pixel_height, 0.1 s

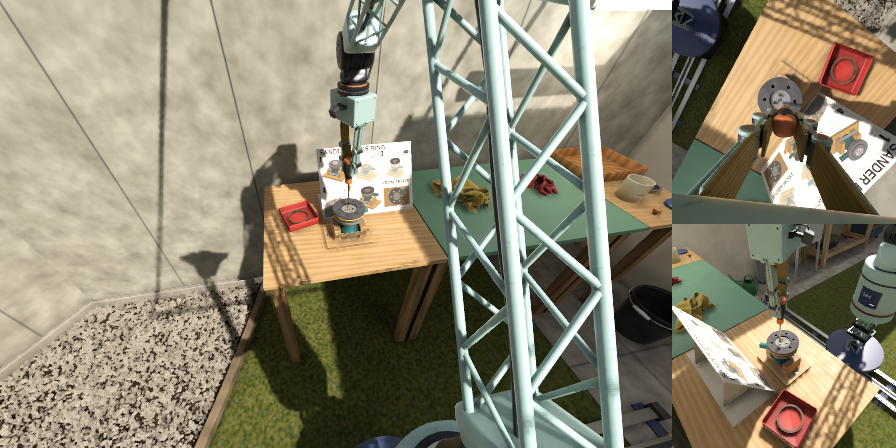R 48 465 810, 0 100 0, -59 0 81, 31. Base. Camera 778, 0 67 74, 100 0 0

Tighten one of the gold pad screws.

R349167306500500500470 B500500500
